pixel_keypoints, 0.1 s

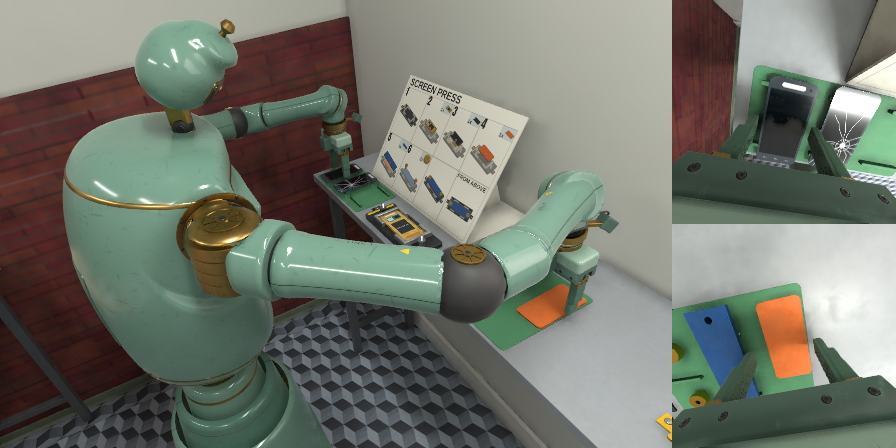R 391 125 808, 13 81 58, 47 46 -75, 76. L 14 -167 1333, 14 81 56, 43 46 -77, 67. Base. Camera 646, -13 -81 -57

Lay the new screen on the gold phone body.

R722524500 L498363502510426502498410502 B500500500
